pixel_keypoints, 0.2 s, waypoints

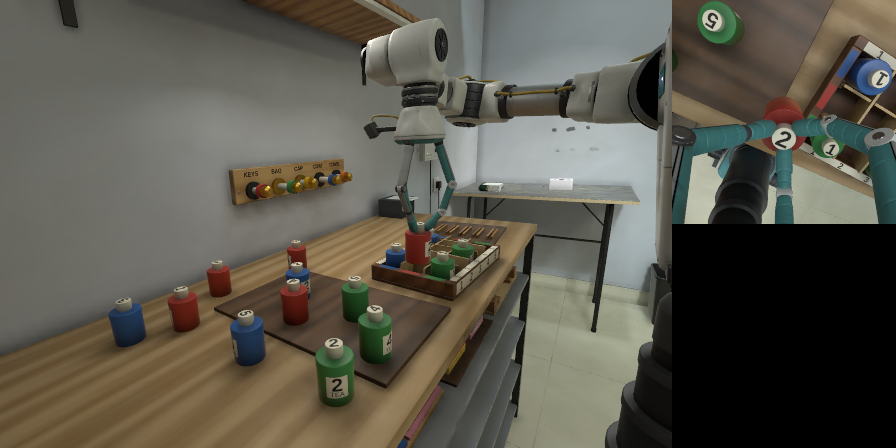R 150 1 604, 5 97 24, 66 -21 72, 16, tips 0 -14 199, 12 7 199, -13 8 200. Base. Camera 303, -5 -97 -23

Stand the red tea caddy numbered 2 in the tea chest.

R588394608586485613590483593t500513496i482491493m518488492 B500500500
